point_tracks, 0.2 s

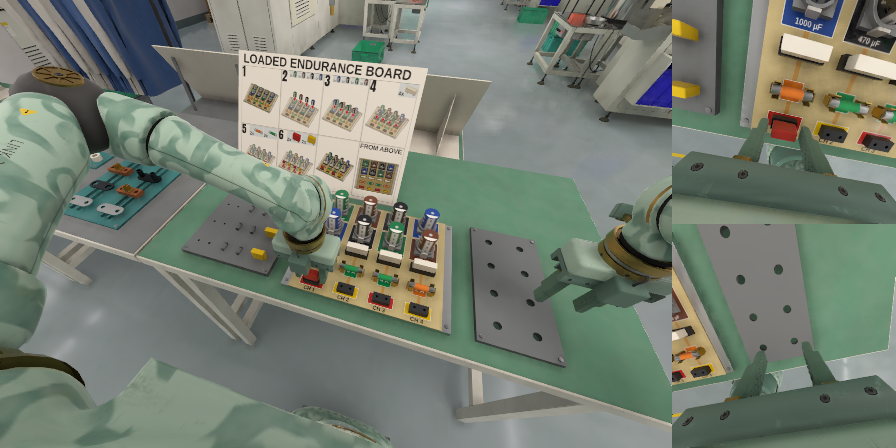R 374 124 409, 0 65 76, 95 23 -20, 49. L -51 104 513, 0 64 76, 95 23 -19, 43. Base. Head 17 50. Camera 496, 0 -65 -76
0: (625.4, 259.1, 0.318)
1: (537.4, 292.0, 0.416)
2: (584.7, 303.9, 0.402)
10: (304.9, 238.4, 0.421)
11: (324.7, 277.0, 0.507)
12: (296.3, 268.9, 0.519)
base: (0.000, 0.000, 0.000)
head: (0.299, 0.867)

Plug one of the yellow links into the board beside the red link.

0: (625.1, 259.1, 0.318)
1: (537.3, 292.0, 0.416)
2: (584.5, 303.8, 0.403)
10: (304.7, 235.7, 0.417)
11: (324.7, 275.2, 0.502)
12: (296.1, 267.1, 0.514)
